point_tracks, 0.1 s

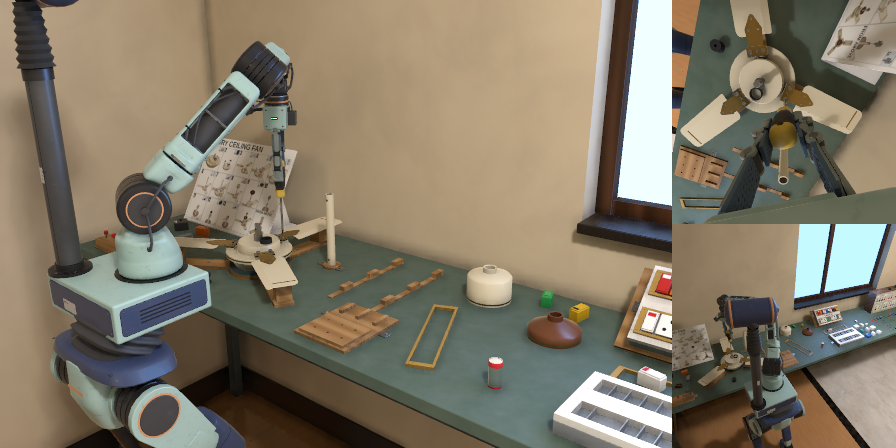R -153 -141 1801, 1 95 30, 7 -30 95, 31. Base. Camera 689, -3 -95 -31
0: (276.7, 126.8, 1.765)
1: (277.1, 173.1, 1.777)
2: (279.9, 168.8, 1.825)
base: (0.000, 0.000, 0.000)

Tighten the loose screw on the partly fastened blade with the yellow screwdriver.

0: (276.4, 126.8, 1.765)
1: (281.0, 172.4, 1.783)
2: (276.0, 169.4, 1.819)
